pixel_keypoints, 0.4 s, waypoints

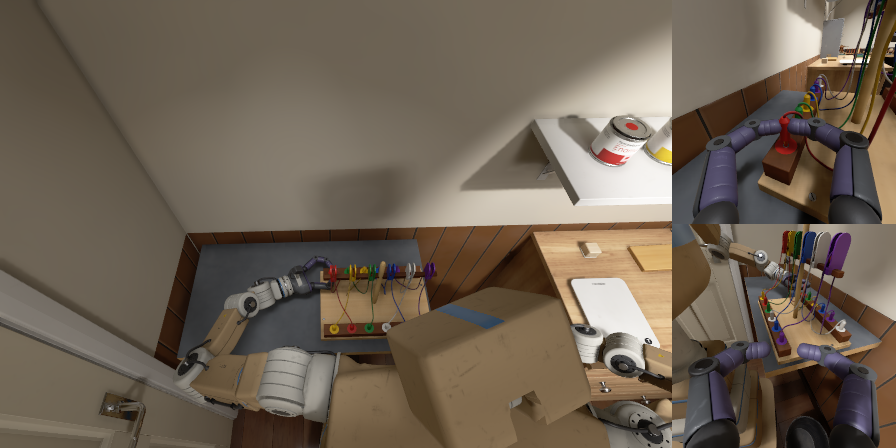R 353 258 875, -92 -6 40, 29 -79 55, 27, tips 0 -22 130, 0 22 131. L -4 133 1054, 90 -31 31, 44 74 -51, 4, tips 0 11 129, 0 -10 130. Base. Camera 1012, 0 -57 -82

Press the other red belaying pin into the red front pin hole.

R688661500635663497636633502i500500500 L462585509498568511497562507t500482488i500527479 B500500500
